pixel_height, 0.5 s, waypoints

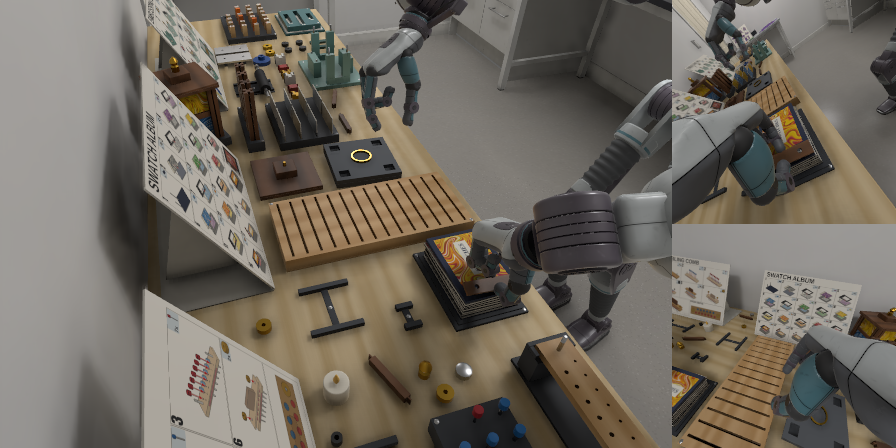R 107 477 830, 12 91 -41, -96 0 -28, 27, tips 21 25 153, 22 91 155, 9 54 93. L 246 589 498, 0 100 -1, 34 -1 -94, 6, tips 24 -38 134, 27 -72 135, 9 -56 79. Base. Camera 650, 0 67 74, 100 1 0

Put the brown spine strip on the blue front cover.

R390118173500500500501t500500500i500499500m500500500 L489285059500500500494t501491496i501505498m500500500 B500500500
